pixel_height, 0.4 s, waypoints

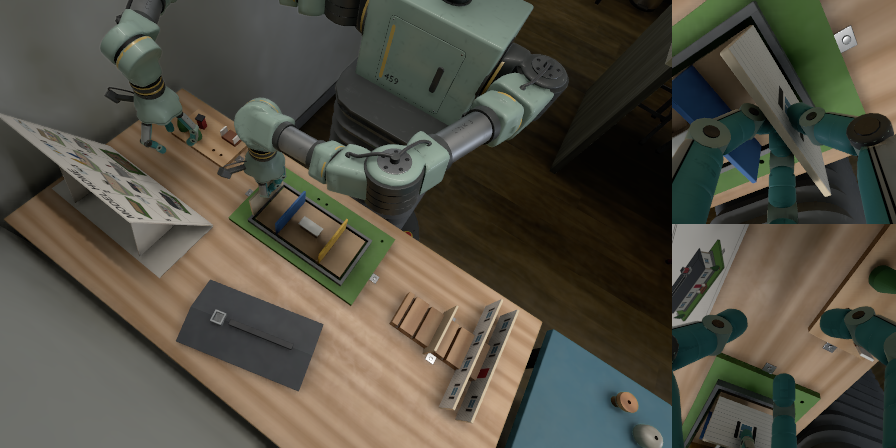R -311 691 545, 1 100 0, 57 0 82, 57, tips 0 -36 146, 31 18 146, -32 18 147. L -87 753 460, 0 100 1, -83 0 56, 0, tips 0 11 146, 5 -5 145, -5 -5 145. Base. Camera 859, 10 89 44, 99 -11 0

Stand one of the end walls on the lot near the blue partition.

R173138168500500500501t500499500i500500500m500500500 L268194069498499501541t500471478i467521465m533521464 B500500500
